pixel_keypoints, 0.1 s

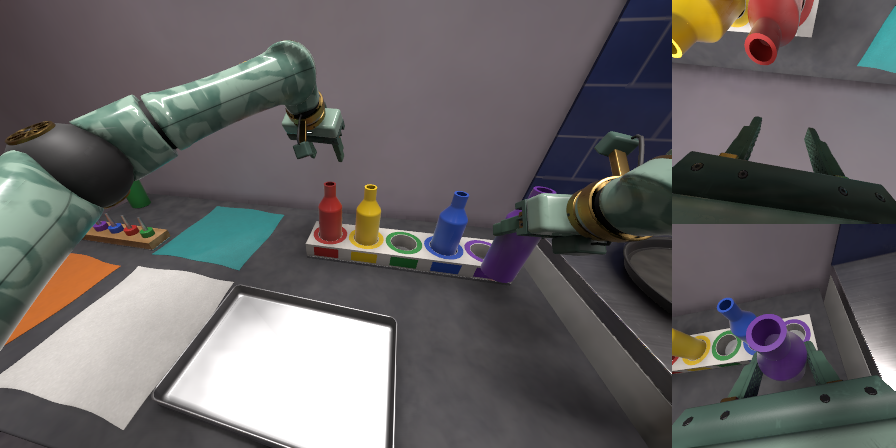R 311 11 377, 9 19 98, 99 8 -11, 55. L -23 -167 534, 22 30 93, -93 -21 29, 60. Base. Camera 1237, 0 -82 -57

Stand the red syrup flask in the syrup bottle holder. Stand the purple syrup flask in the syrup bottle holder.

R748467571662493549700497551 L473339500 B500500500
